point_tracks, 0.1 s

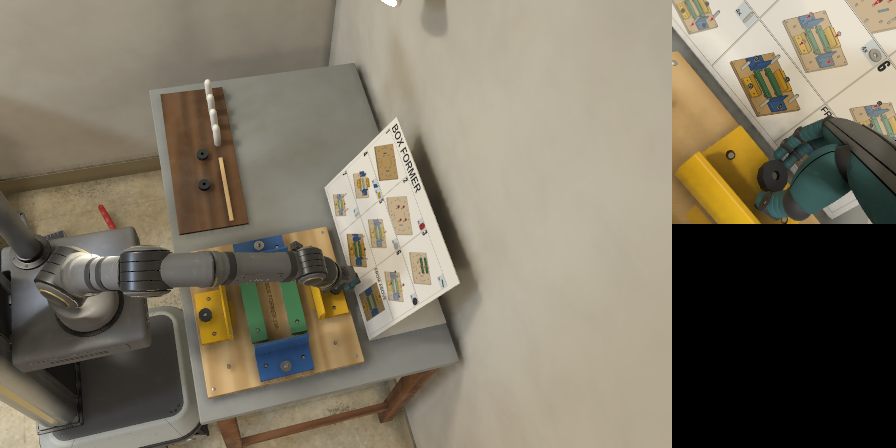R 0 145 1432, -21 50 84, 91 -20 35, 37, tips 13 15 104, 20 64 105, 5 64 106. Base. Camera 1375, 9 -47 -88
0: (346.8, 262.6, 1.331)
1: (323.8, 288.8, 1.422)
2: (346.2, 283.0, 1.442)
3: (0.013, 0.015, 0.104)
4: (0.020, 0.064, 0.105)
5: (0.005, 0.064, 0.106)
base: (0.000, 0.000, 0.000)

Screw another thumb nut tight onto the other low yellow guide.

0: (343.7, 261.7, 1.332)
1: (325.8, 292.7, 1.420)
2: (343.8, 279.1, 1.446)
3: (0.013, 0.014, 0.105)
